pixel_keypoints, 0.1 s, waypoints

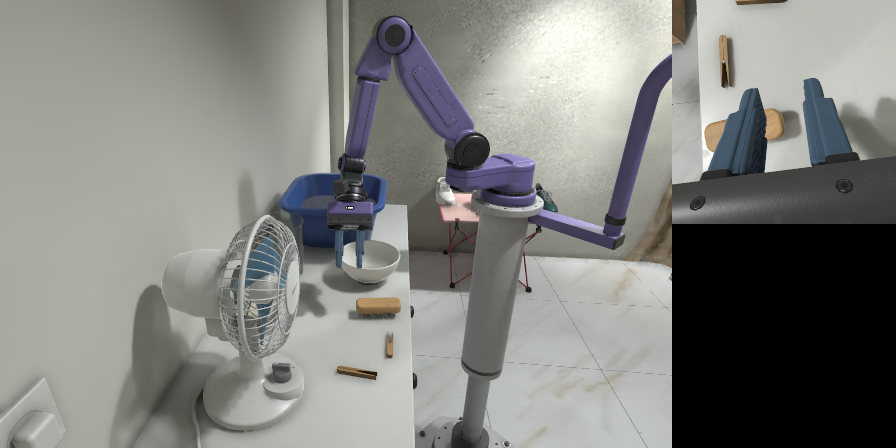R 27 77 873, -4 96 -29, -100 -1 9, 30. Camera 557, -2 -91 -41

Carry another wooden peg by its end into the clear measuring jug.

R531500488540584481516583482
